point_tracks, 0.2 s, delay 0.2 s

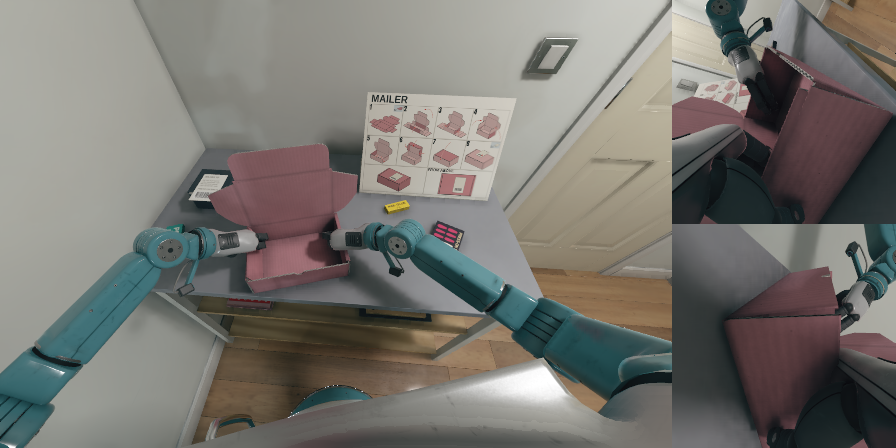R 7 37 684, -18 -7 98, -98 4 -18, 4, tips 12 37 122, 20 55 123, 5 58 123. L -220 60 639, -5 16 99, -96 26 -9, 13, tips 14 -35 122, 21 -62 124, 4 -63 124. Base. Camera 581, 0 -62 -78
0: (347.4, 242.4, 0.566)
1: (341.9, 236.1, 0.686)
2: (333.3, 236.5, 0.682)
3: (0.012, 0.037, 0.122)
4: (0.020, 0.055, 0.123)
5: (0.005, 0.058, 0.123)
10: (234.8, 242.1, 0.521)
11: (245.0, 247.6, 0.637)
12: (257.3, 244.2, 0.640)
13: (0.014, -0.035, 0.122)
14: (0.021, -0.062, 0.124)
15: (0.004, -0.063, 0.124)
base: (0.000, 0.000, 0.000)

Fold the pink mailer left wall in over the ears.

0: (347.2, 248.5, 0.580)
1: (341.3, 240.2, 0.699)
2: (334.4, 240.7, 0.696)
3: (0.017, 0.052, 0.117)
4: (0.021, 0.048, 0.120)
5: (0.005, 0.055, 0.122)
10: (234.7, 245.1, 0.528)
11: (247.7, 248.3, 0.646)
12: (255.1, 246.3, 0.647)
13: (0.019, -0.053, 0.116)
14: (0.020, -0.048, 0.119)
15: (0.005, -0.054, 0.121)
